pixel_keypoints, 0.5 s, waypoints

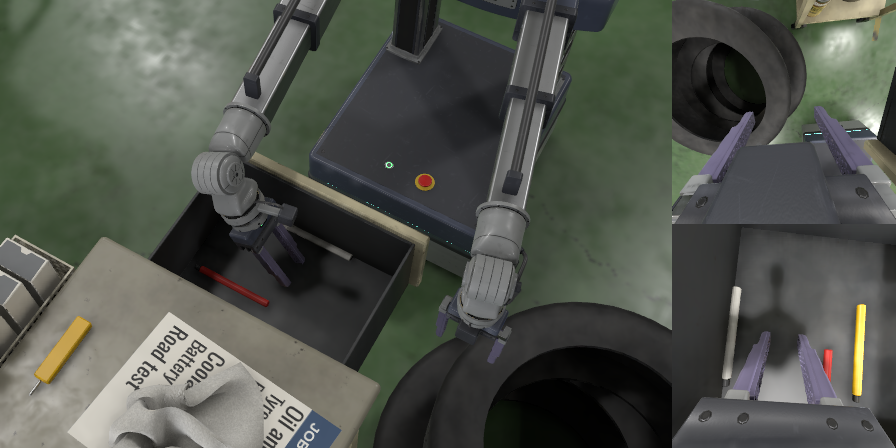R -75 72 1501, 41 61 68, -48 77 -41, 35. L 209 189 1470, 0 47 88, -87 -43 23, 80. Camera 2174, 0 -47 -88

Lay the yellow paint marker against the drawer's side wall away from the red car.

R389541478429610470412644464 L639632500
